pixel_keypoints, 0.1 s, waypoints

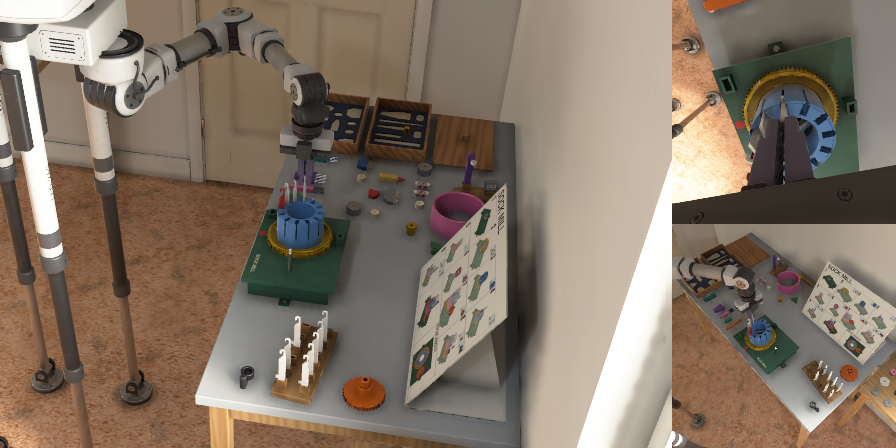R -69 -101 1965, -6 81 59, 99 13 -9, 4. Base. Camera 1272, 5 -80 -59

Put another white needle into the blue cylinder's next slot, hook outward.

R471365502464434501472435502 B500500500
